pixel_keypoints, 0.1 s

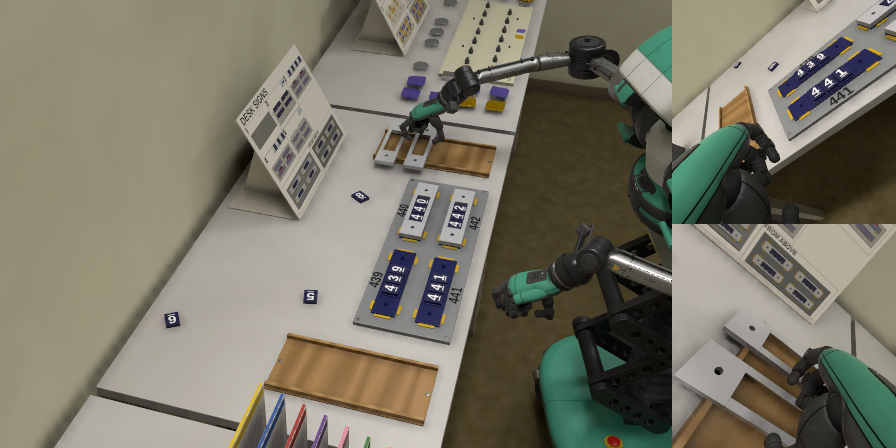R 237 -228 2250, 0 78 62, -96 -17 22, 37, tips 15 11 113, 15 83 114, 6 44 74, -10 40 66, -21 39 60. L 366 180 1607, 0 78 62, 96 17 -22, 30, tips 16 -16 107, 16 -78 108, 6 -43 74, -10 -40 66, -21 -39 60. Base. Camera 2023, 0 -79 -62

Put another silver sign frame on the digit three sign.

R587320500593379501576375500t500500500m500500500r500500500l500499500 L692567500697639500669630500t500501500i500500500m500500500r500499500l501500499 B500500500
